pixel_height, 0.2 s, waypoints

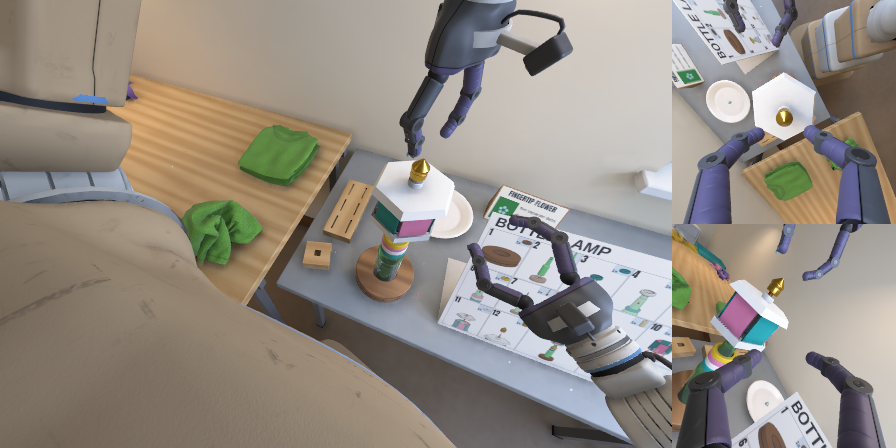R 237 332 205, -39 2 92, 71 -63 31, 51, tips 0 -34 146, 0 33 146. L 126 220 293, 0 100 0, -79 0 -61, 45, tips 0 31 146, 0 -31 146. Base. Head 40 55. Camera 666, 0 82 57, 100 0 0

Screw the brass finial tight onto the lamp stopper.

R466253298488502527501t500500500i500501500 L431136446500500500501t500500500i500500500
